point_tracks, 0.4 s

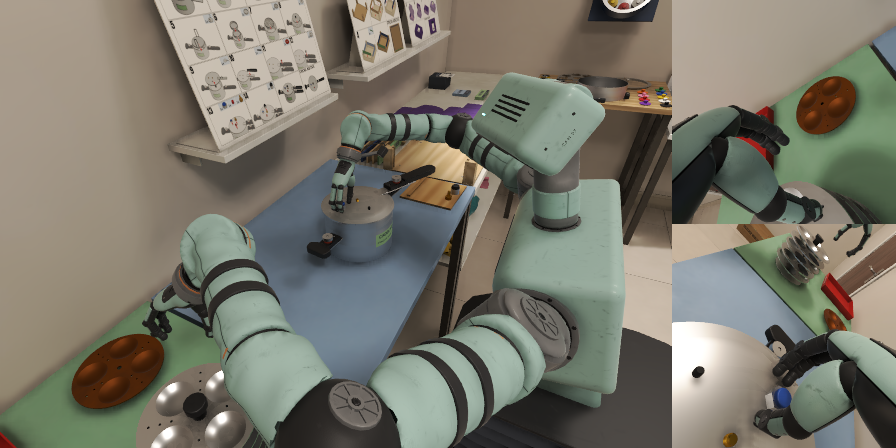R 22 -52 1023, 6 83 56, -55 49 -67, 34, tips 12 16 104, 20 63 105, 5 63 105. L -234 168 608, 5 83 56, 99 1 -10, 59, tips 12 -4 104, 18 -75 105, 3 -76 105. Base. Camera 685, -5 -83 -56
0: (340.9, 161.8, 0.956)
1: (348.6, 198.7, 1.041)
2: (337.6, 208.1, 1.004)
3: (0.012, 0.016, 0.104)
4: (0.020, 0.063, 0.105)
5: (0.005, 0.063, 0.105)
10: (163.4, 272.2, 0.541)
11: (210.4, 330.6, 0.604)
12: (162.5, 328.8, 0.613)
13: (0.012, -0.004, 0.104)
14: (0.018, -0.075, 0.105)
15: (0.003, -0.076, 0.105)
base: (0.000, 0.000, 0.000)

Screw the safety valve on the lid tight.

0: (339.2, 161.6, 0.955)
1: (341.1, 198.2, 1.043)
2: (341.9, 208.5, 0.999)
3: (0.013, 0.017, 0.104)
4: (0.020, 0.061, 0.105)
5: (0.005, 0.061, 0.105)
10: (162.7, 272.5, 0.542)
11: (209.9, 330.9, 0.605)
12: (162.0, 329.1, 0.613)
13: (0.012, -0.003, 0.104)
14: (0.018, -0.076, 0.105)
